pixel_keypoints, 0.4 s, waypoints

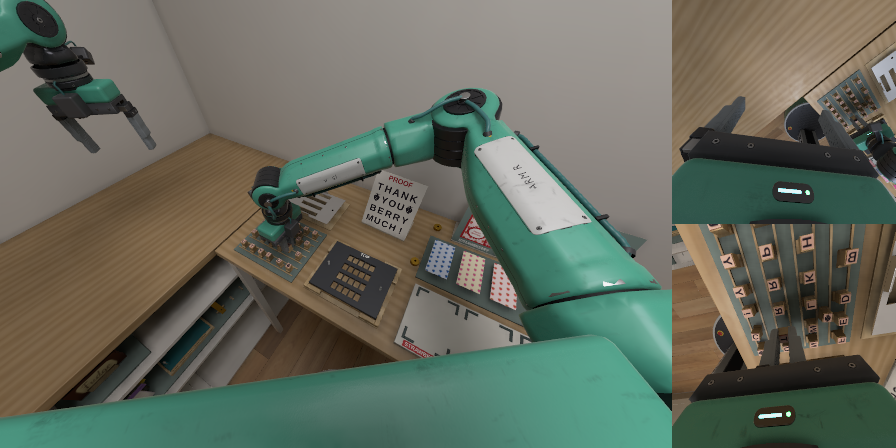R -137 59 633, 0 65 76, 50 -66 56, 13. L -478 -177 498, 0 65 76, 99 -9 8, 110. Camera 563, 0 -65 -76

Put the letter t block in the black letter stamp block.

R466476418468528433474519427 L238290499316378500255383499
